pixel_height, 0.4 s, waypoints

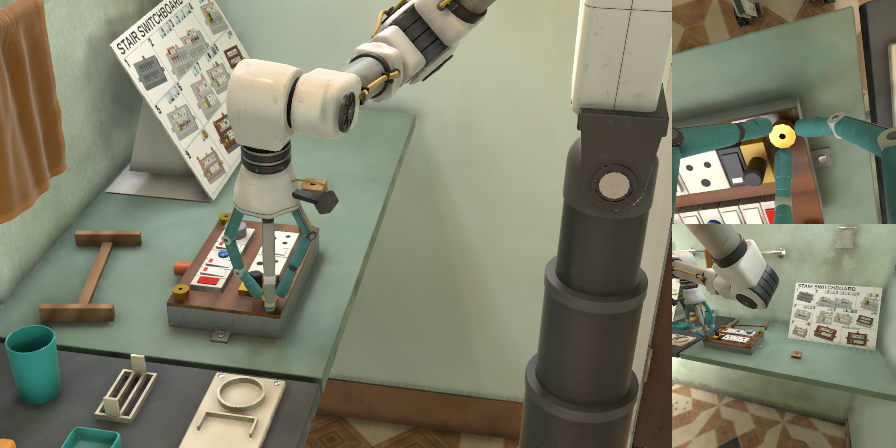R -92 718 1084, -3 99 10, -82 3 -57, 22, tips 0 -18 199, 14 9 198, -15 8 199. Base. Camera 779, 0 49 87, 100 1 0

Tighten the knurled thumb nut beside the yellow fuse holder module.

R269291065503381489506t500497500i503502500m498502500 B500500500
